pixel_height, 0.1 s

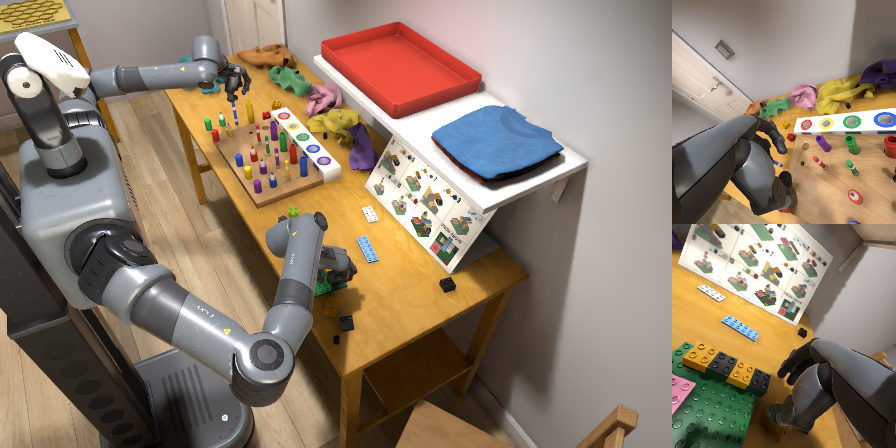R -4 962 738, 0 100 3, 98 -1 20, 39, tips 16 19 124, 26 74 125, 6 74 125, -13 40 67. L -300 811 1324, -1 100 0, -32 -1 -95, 13, tips 17 -26 107, 26 -67 109, 6 -44 75, -13 -40 67. Base. Camera 1045, 0 72 69, 100 -1 0

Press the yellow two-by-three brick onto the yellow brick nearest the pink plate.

R331283077499518501501t500500500i500501500m500500500r500500500 L238096234500500500499t500500500i500500500m500500500r500500499 B500500500
